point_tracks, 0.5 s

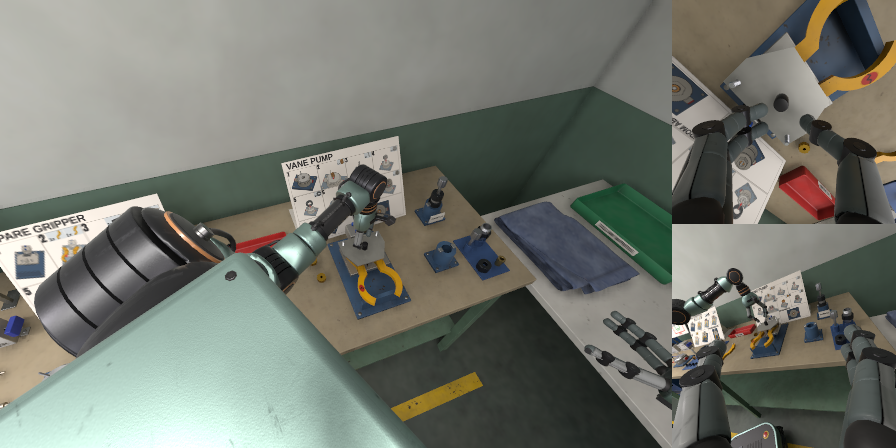R 515 213 541, -56 -53 64, 81 -18 56, 126, tips 0 -75 146, 12 74 147, -12 74 147. L 80 44 860, 2 60 80, -37 75 -55, 34, tips 0 26 145, 12 -25 147, -12 -25 146. Base. Head 46 51. Camera 1701, 0 -63 -77
0: (691.5, 392.0, 0.464)
1: (594.6, 351.6, 0.499)
2: (615.2, 320.6, 0.582)
3: (0.000, -0.075, 0.146)
4: (0.012, 0.074, 0.147)
5: (-0.012, 0.074, 0.147)
10: (363.8, 212.5, 0.764)
11: (358.5, 244.6, 0.845)
12: (364.3, 230.6, 0.875)
13: (0.000, 0.026, 0.145)
14: (0.012, -0.025, 0.147)
15: (-0.012, -0.025, 0.146)
base: (0.000, 0.000, 0.000)
head: (0.799, 0.883)

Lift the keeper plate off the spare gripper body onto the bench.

0: (691.5, 392.0, 0.464)
1: (594.5, 351.6, 0.499)
2: (615.2, 320.5, 0.582)
10: (366.0, 220.9, 0.792)
11: (359.9, 250.7, 0.874)
12: (367.2, 237.4, 0.902)
14: (0.012, -0.026, 0.147)
